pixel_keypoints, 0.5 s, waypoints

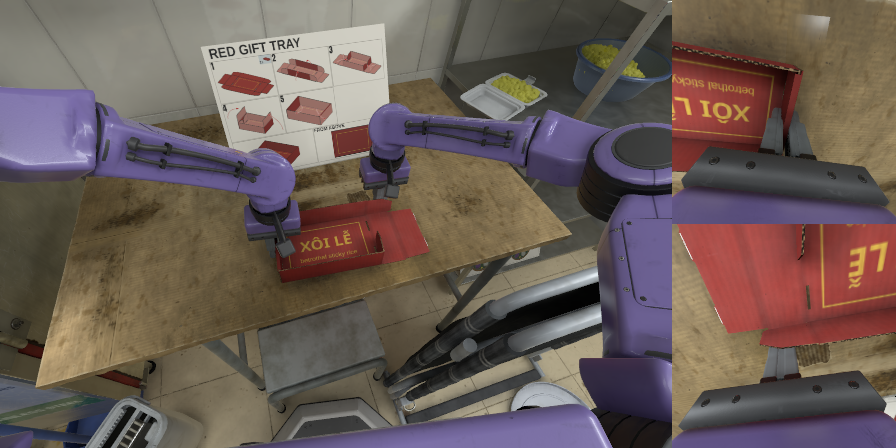R 100 -54 722, 0 58 81, -98 17 -12, 0. L -122 51 640, -7 60 80, -98 12 -18, 11. Base. Head -6 54. Camera 575, 0 -59 -81

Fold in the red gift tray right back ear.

R537444437538497446526500445 L436482502436537503446535500 B500500500 E499500
